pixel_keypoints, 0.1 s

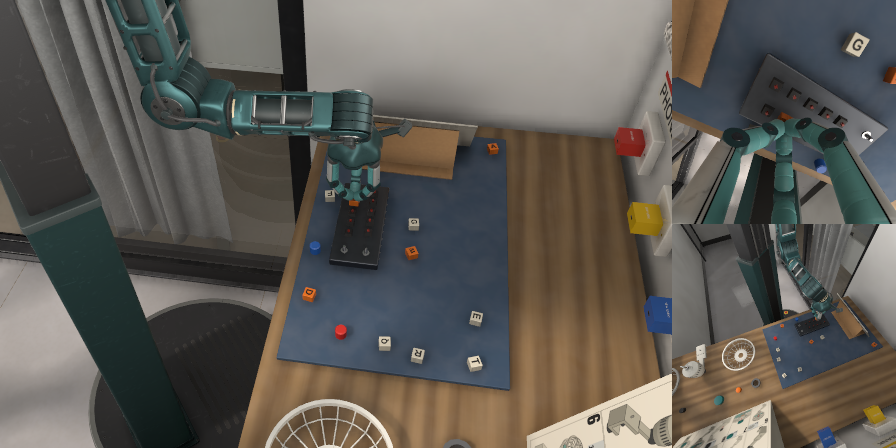R 33 -60 1214, 1 66 75, -15 74 -66, 0, tips 0 -7 153, 7 4 153, -8 4 153. Base. Camera 932, -1 -66 -75

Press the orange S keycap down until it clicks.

R517379503t500507498i493496496m506496497 B500500500
